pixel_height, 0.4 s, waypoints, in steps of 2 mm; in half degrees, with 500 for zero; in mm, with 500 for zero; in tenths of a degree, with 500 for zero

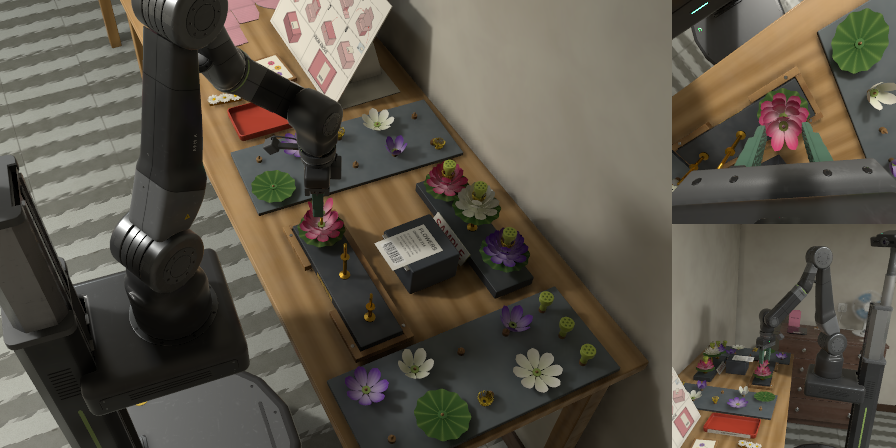R -30 1127 1027, 0 100 0, 2 0 100, 46. Base. Camera 2060, 0 76 65, 100 0 0

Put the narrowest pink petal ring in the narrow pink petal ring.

R318201465500500500499 B500500500
